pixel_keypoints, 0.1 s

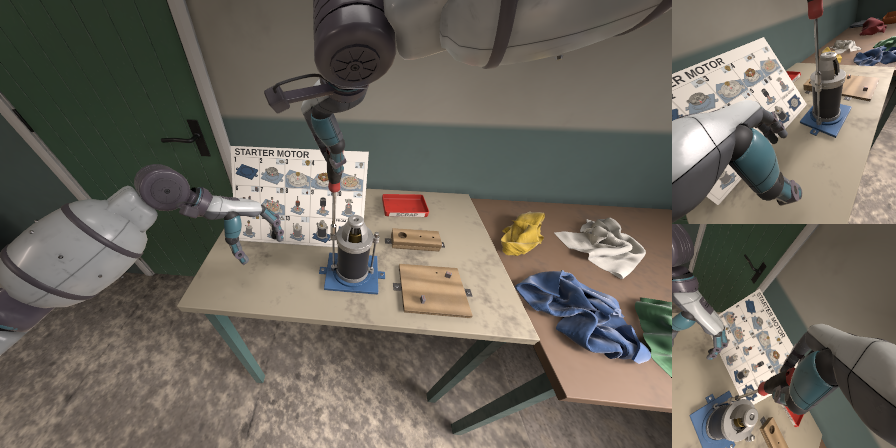R -4 -128 488, 20 62 76, -40 -66 64, 11, tips 24 37 152, 25 82 155, 9 55 79. L -197 56 646, 23 83 50, -66 52 -55, 84, tips 22 -6 153, 33 -110 155, 9 -110 154. Base. Camera 610, 0 -73 -69

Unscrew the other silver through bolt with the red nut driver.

R487313486501406509494399489t504541482i506458481m500500501 L405471501406549497441513504t500500500i500500500m500500500 B500500500
